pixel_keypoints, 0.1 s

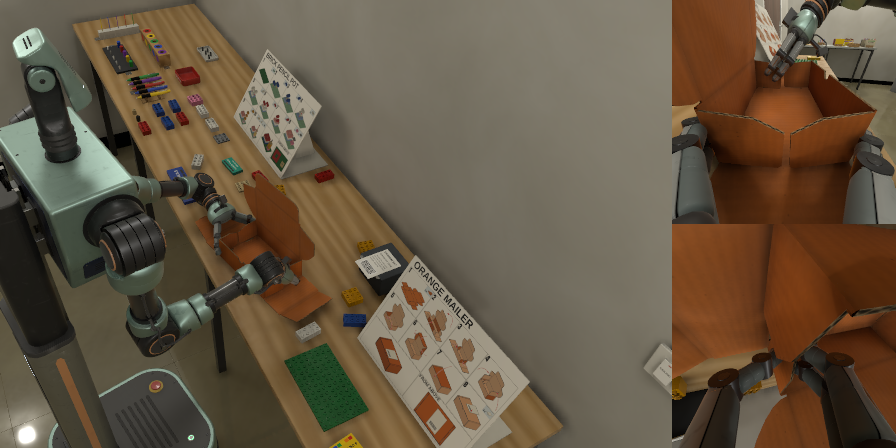R -140 141 1800, 16 12 98, -75 -63 19, 0, tips 0 -9 144, 12 7 147, -12 5 146. L -292 48 1897, 61 71 -34, -77 43 -48, 126, tips 0 84 141, 12 -81 143, -12 -78 144. Base. Camera 2158, 6 -72 -69

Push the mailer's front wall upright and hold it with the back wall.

R442569502453575502448568502t500508497i500485492m500491495 L385483499387540500426508500t500472512i500522509m500511504
